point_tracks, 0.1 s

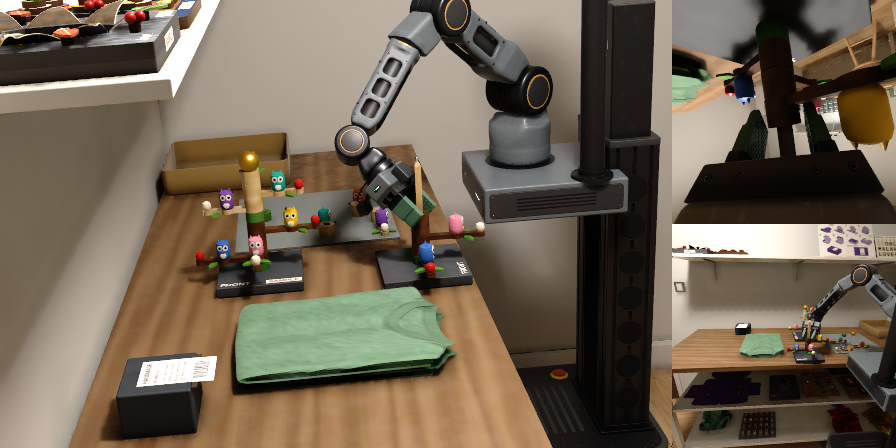R 163 -23 1902, 70 70 -15, 51 -32 80, 46. Base. Camera 1594, -8 -94 -34
0: (375.7, 168.5, 1.921)
1: (411.5, 216.7, 1.876)
2: (426.4, 206.0, 1.929)
base: (0.000, 0.000, 0.000)

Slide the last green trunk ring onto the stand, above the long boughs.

0: (372.0, 155.0, 1.923)
1: (405.0, 203.7, 1.874)
2: (422.2, 193.5, 1.925)
